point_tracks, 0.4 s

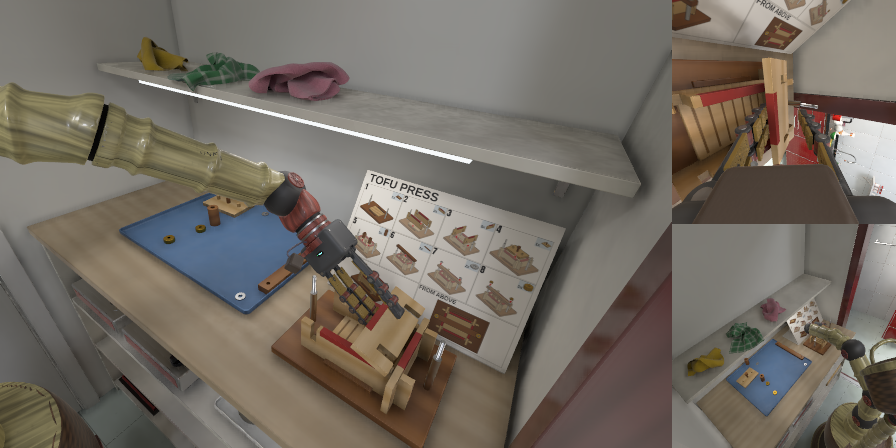R 83 156 565, 64 76 -6, 53 -50 -68, 46. Base. Camera 554, 6 -85 -52
0: (338.2, 258.8, 0.571)
1: (370.3, 316.3, 0.588)
2: (394.0, 304.7, 0.542)
base: (0.000, 0.000, 0.000)

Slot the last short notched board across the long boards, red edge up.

0: (338.7, 257.5, 0.569)
1: (378.7, 311.4, 0.569)
2: (385.9, 307.9, 0.556)
